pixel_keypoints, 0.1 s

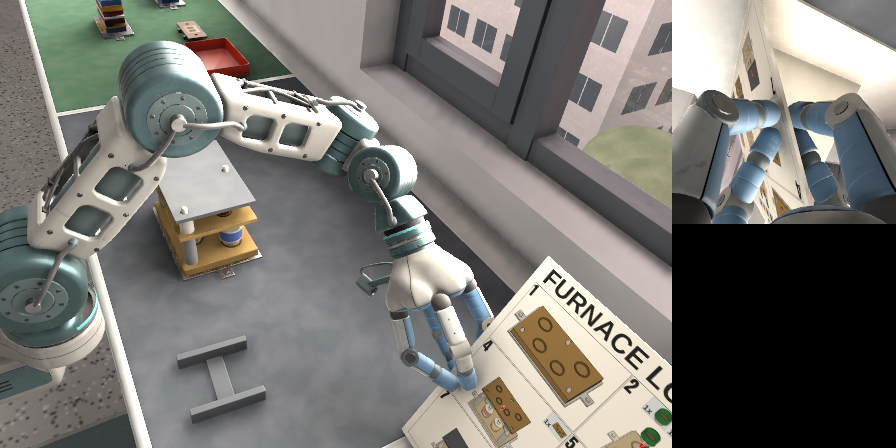R 154 180 660, 37 93 -3, 93 -37 2, 14, tips 0 -18 157, 15 0 158, 0 16 158, -16 0 158. Base. Camera 667, 6 -76 -64

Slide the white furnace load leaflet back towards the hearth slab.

R588582500616722501632713500t500505500i497500499m500497499r500500499 B500500500
